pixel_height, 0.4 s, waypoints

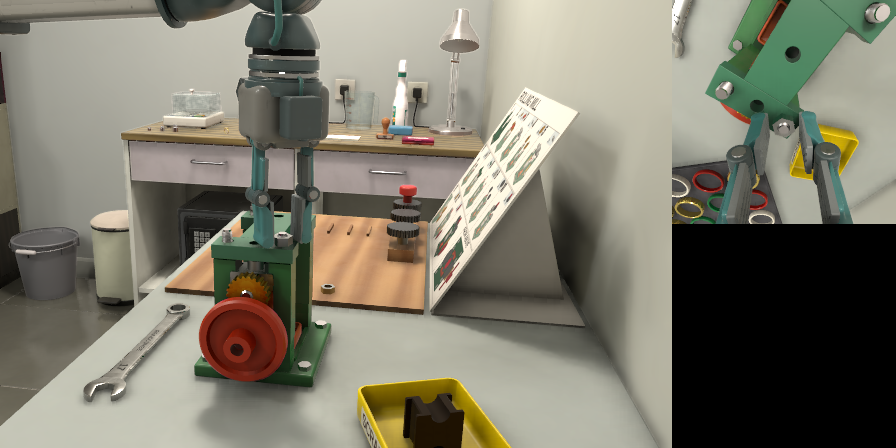R -46 173 578, 0 100 0, 88 0 48, 25. Base. Camera 336, 1 28 96, 100 -3 0

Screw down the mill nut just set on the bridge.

R282226164500490500475 B500500500
